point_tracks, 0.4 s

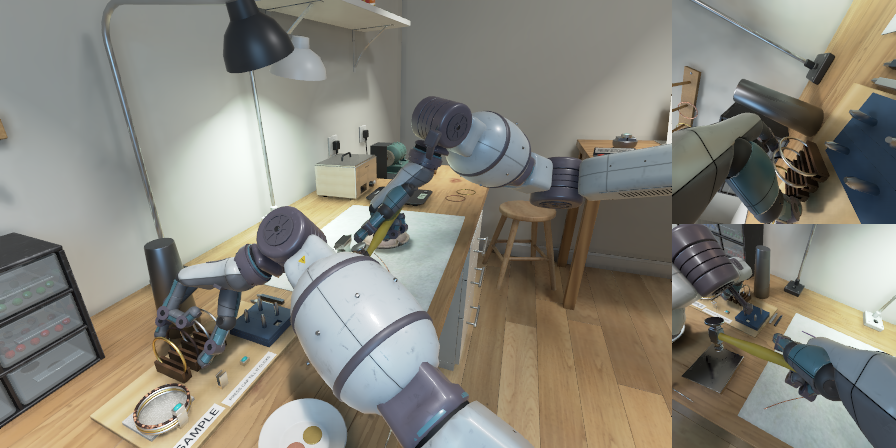R 135 51 691, 23 97 3, -86 18 48, 0, tips 83 118 98, 32 59 91, 7 57 83. L -246 190 568, -39 92 -4, 88 36 -32, 48, tips 22 -11 153, 22 -105 154, 8 -54 93. Base. Camera 426, -6 -93 -38
0: (389.7, 189.6, 0.687)
1: (408.1, 248.2, 0.686)
2: (398.5, 249.7, 0.696)
3: (0.083, 0.118, 0.098)
4: (0.032, 0.059, 0.091)
5: (0.007, 0.057, 0.083)
10: (213.3, 271.7, 0.573)
11: (198.9, 350.1, 0.557)
12: (167.8, 330.4, 0.579)
13: (0.022, -0.011, 0.153)
14: (0.022, -0.105, 0.154)
15: (0.008, -0.054, 0.093)
base: (0.000, 0.000, 0.000)

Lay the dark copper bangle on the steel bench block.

0: (389.9, 189.2, 0.687)
1: (408.1, 247.9, 0.686)
2: (398.5, 249.4, 0.696)
3: (0.083, 0.118, 0.099)
4: (0.033, 0.059, 0.086)
5: (0.007, 0.058, 0.078)
10: (213.3, 271.6, 0.573)
11: (194.6, 347.3, 0.560)
12: (171.8, 332.9, 0.576)
13: (0.021, -0.015, 0.153)
14: (0.022, -0.099, 0.154)
15: (0.008, -0.054, 0.092)
